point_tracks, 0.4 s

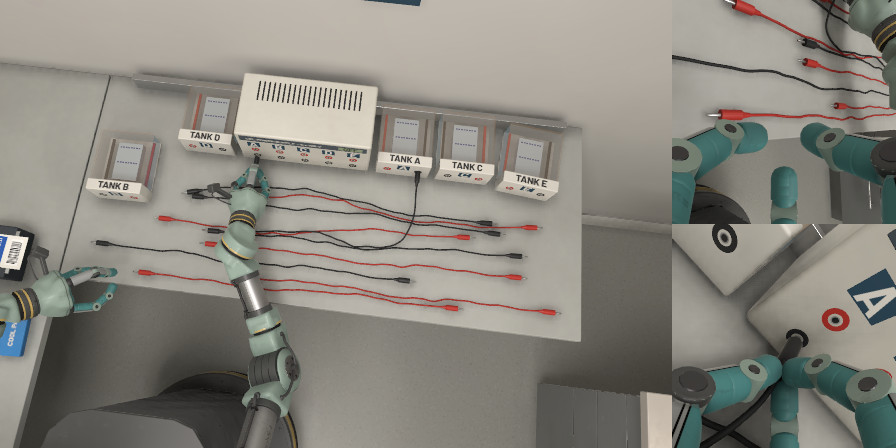R -201 -130 1277, 7 -78 62, 95 -14 -28, 3, tips 0 -10 146, 6 4 144, -9 5 145. L -496 117 1119, 65 -23 72, 54 -53 -66, 26, tips 0 21 147, 18 -10 147, -18 -10 146. Base. Camera 1242, 0 -25 -97
0: (244.9, 207.3, 1.202)
1: (249.6, 171.3, 1.280)
2: (257.8, 169.7, 1.273)
3: (0.000, -0.010, 0.146)
4: (0.006, 0.004, 0.144)
5: (-0.009, 0.005, 0.145)
10: (48.5, 295.4, 1.032)
11: (109.3, 272.0, 1.104)
12: (104.0, 281.6, 1.134)
13: (0.000, 0.021, 0.147)
14: (0.018, -0.010, 0.147)
15: (-0.018, -0.010, 0.146)
base: (0.000, 0.000, 0.000)

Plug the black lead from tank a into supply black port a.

0: (246.2, 206.4, 1.203)
1: (248.9, 170.5, 1.281)
2: (258.5, 168.4, 1.273)
3: (0.000, 0.008, 0.136)
4: (-0.014, -0.009, 0.130)
5: (0.013, -0.007, 0.130)
10: (48.3, 295.5, 1.032)
11: (109.1, 272.1, 1.104)
12: (103.8, 281.6, 1.133)
14: (0.018, -0.011, 0.147)
15: (-0.019, -0.011, 0.146)
